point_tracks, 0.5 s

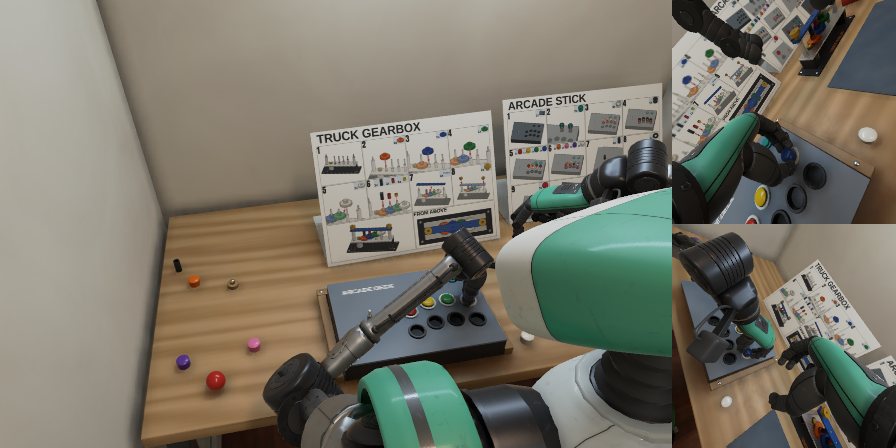R 354 36 870, 2 78 63, -74 -41 53, 45, tips 15 17 124, 24 76 126, 6 77 125, -10 40 66, -21 39 60. L 259 137 966, 3 78 63, -34 60 -72, 17, tips 15 -30 124, 24 -62 125, 6 -63 125, -10 -43 55, -22 -42 51. Base. Camera 789, -2 -78 -63
0: (555.5, 187.2, 0.794)
1: (556.0, 251.9, 0.852)
2: (520.5, 235.9, 0.887)
3: (0.015, 0.017, 0.124)
4: (0.024, 0.076, 0.126)
5: (0.006, 0.077, 0.125)
6: (-0.010, 0.040, 0.066)
7: (-0.021, 0.039, 0.060)
10: (477.9, 247.5, 0.891)
11: (467.0, 300.3, 0.953)
12: (469.8, 286.9, 0.980)
13: (0.015, -0.030, 0.124)
14: (0.024, -0.062, 0.125)
15: (0.006, -0.063, 0.125)
16: (-0.010, -0.043, 0.055)
17: (-0.022, -0.042, 0.051)
base: (0.000, 0.000, 0.000)

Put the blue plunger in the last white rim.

0: (555.5, 187.2, 0.794)
1: (556.1, 251.9, 0.852)
2: (520.4, 235.8, 0.887)
3: (0.015, 0.017, 0.125)
6: (-0.010, 0.040, 0.065)
10: (478.0, 247.4, 0.891)
11: (466.7, 301.6, 0.950)
12: (470.2, 285.5, 0.983)
13: (0.015, -0.026, 0.124)
14: (0.024, -0.065, 0.125)
15: (0.006, -0.067, 0.126)
